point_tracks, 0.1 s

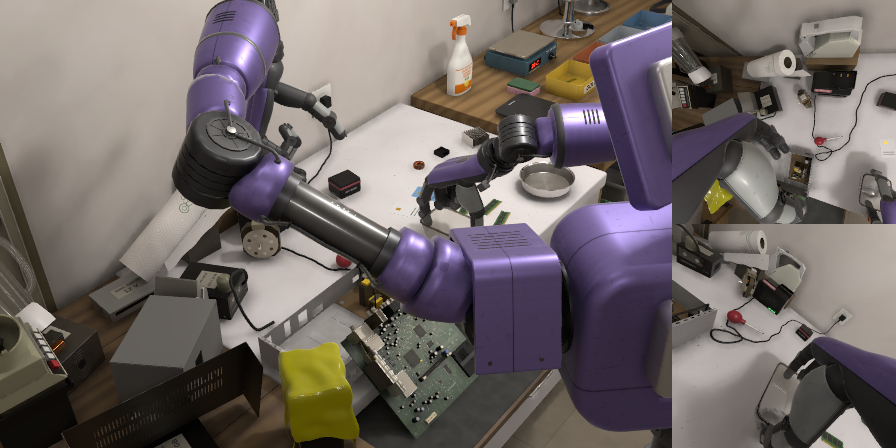R 289 11 2012, 5 81 58, -74 -36 56, 78, tips 26 11 217, 26 151 219, 11 79 109, -18 75 98, -39 73 89. L -43 -154 1729, 75 57 33, 66 -69 -30, 104, tips 26 -17 218, 42 -147 220, 11 -147 219, -17 -71 116, -38 -69 104. Camera 1236, -5 -81 -58
0: (450.8, 187.6, 1.942)
1: (465.2, 234.4, 1.985)
2: (433.3, 220.3, 2.040)
3: (0.026, 0.011, 0.217)
4: (0.026, 0.151, 0.219)
5: (0.011, 0.079, 0.109)
6: (-0.018, 0.075, 0.098)
7: (-0.039, 0.073, 0.089)
10: (272.3, 118.2, 1.689)
11: (333.9, 131.4, 1.711)
12: (296.8, 172.3, 1.748)
13: (0.026, -0.017, 0.218)
14: (0.042, -0.147, 0.220)
15: (0.011, -0.147, 0.219)
16: (-0.017, -0.071, 0.116)
17: (-0.038, -0.069, 0.104)

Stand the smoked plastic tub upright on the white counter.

0: (450.7, 188.7, 1.944)
1: (465.7, 235.5, 1.986)
2: (433.2, 221.4, 2.042)
3: (0.026, 0.009, 0.218)
4: (0.026, 0.153, 0.219)
6: (-0.017, 0.074, 0.098)
7: (-0.038, 0.073, 0.089)
10: (272.3, 118.2, 1.690)
11: (333.9, 131.3, 1.711)
12: (296.6, 172.4, 1.748)
15: (0.011, -0.148, 0.219)
17: (-0.037, -0.069, 0.104)
